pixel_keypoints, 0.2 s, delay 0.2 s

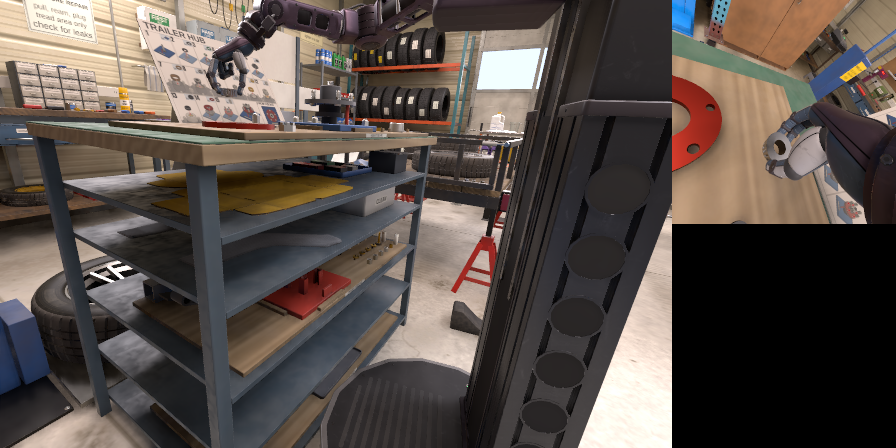R -250 -313 735, -6 95 31, -97 2 -24, 32, tips 13 16 104, 20 61 105, 5 60 105, -8 35 47, -18 35 43. Base. Camera 891, 5 -95 -30

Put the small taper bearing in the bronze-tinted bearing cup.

R436200559444284555429282557t501514497i499493499m501494499r500499501l500500500 B500500500
